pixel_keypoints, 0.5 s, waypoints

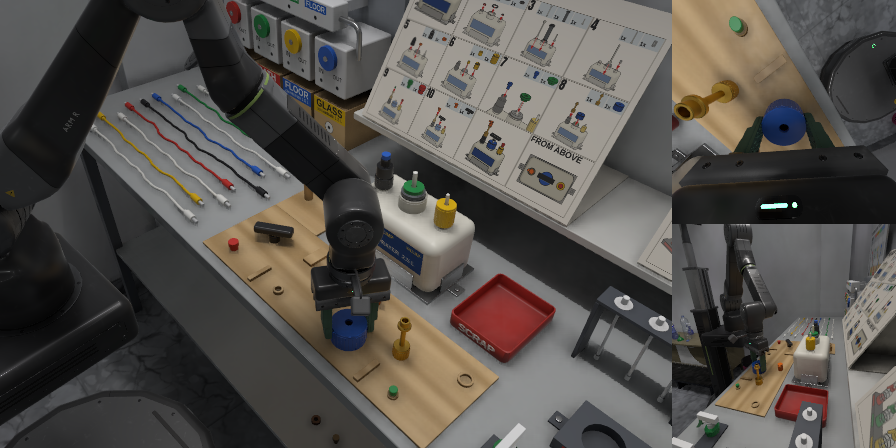R 20 162 890, -1 76 65, -98 12 -16, 57. Base. Camera 1510, 1 -76 -65

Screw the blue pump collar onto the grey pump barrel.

R514571500533646500490656501 B500500500
